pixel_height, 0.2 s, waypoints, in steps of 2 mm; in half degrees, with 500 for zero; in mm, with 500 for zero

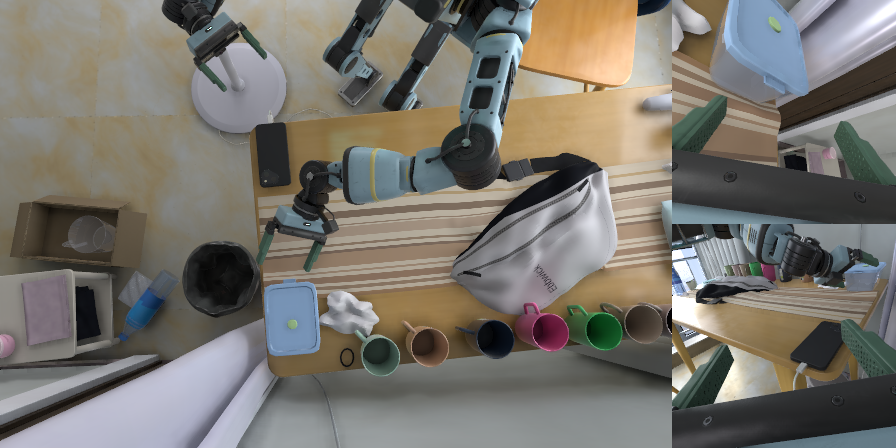R -209 993 492, 68 8 -73, -73 -7 -68, 110. L -109 1033 58, -39 39 -84, -81 -57 11, 110. Camera 1861, 0 99 14, 100 0 0

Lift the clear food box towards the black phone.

R241068434 L284260414492492485500
